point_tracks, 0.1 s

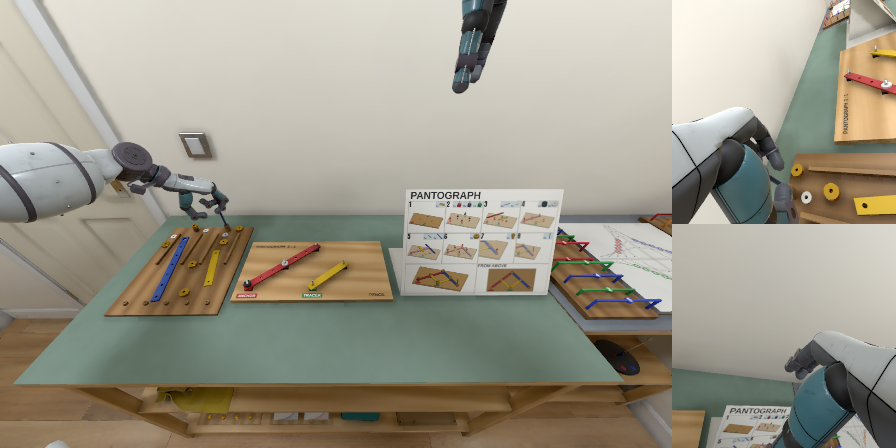R 208 -242 362, 0 77 63, 45 -57 69, 119, tips 21 -14 152, 30 130 154, 6 130 155. L -423 -30 764, 7 76 65, -82 41 -40, 9, tips 24 -37 133, 26 -79 136, 8 -54 93. Base. Camera 570, 0 -77 -63
0: (497.9, -39.2, 0.286)
1: (461.3, 78.4, 0.314)
2: (466.0, 69.3, 0.410)
3: (0.021, -0.014, 0.152)
4: (0.030, 0.130, 0.154)
5: (0.006, 0.130, 0.155)
10: (194.2, 183.3, 0.686)
11: (206.5, 215.8, 0.758)
12: (215.5, 212.4, 0.769)
13: (0.024, -0.037, 0.133)
14: (0.026, -0.079, 0.136)
15: (0.008, -0.054, 0.093)
base: (0.000, 0.000, 0.000)

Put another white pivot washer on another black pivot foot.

0: (497.9, -38.7, 0.287)
1: (461.4, 78.7, 0.315)
2: (465.9, 69.5, 0.411)
10: (185.9, 186.0, 0.720)
11: (198.2, 216.3, 0.795)
12: (207.0, 213.2, 0.805)
13: (0.024, -0.036, 0.133)
